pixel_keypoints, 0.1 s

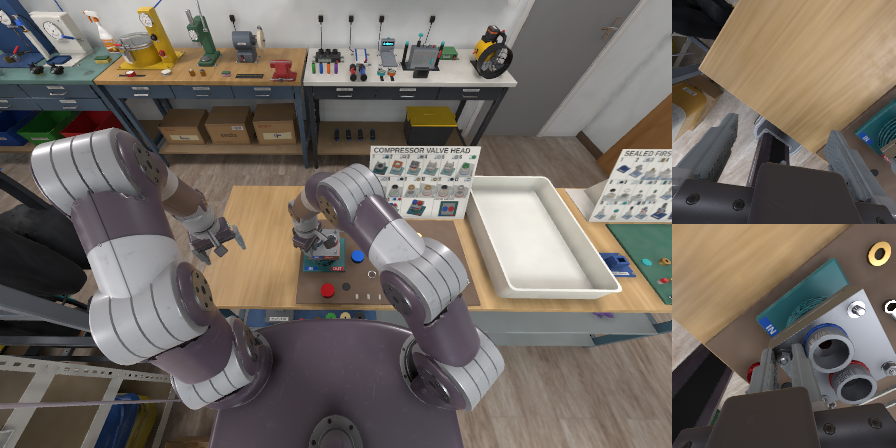R -86 88 830, 1 58 82, 46 -73 51, 18. L -330 82 729, 0 56 83, 87 -40 28, 94. Base. Head 0 55. Camera 861, 0 -57 -82

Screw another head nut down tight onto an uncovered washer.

R470508500473545498475530501 L372507500 B500500500 E500500
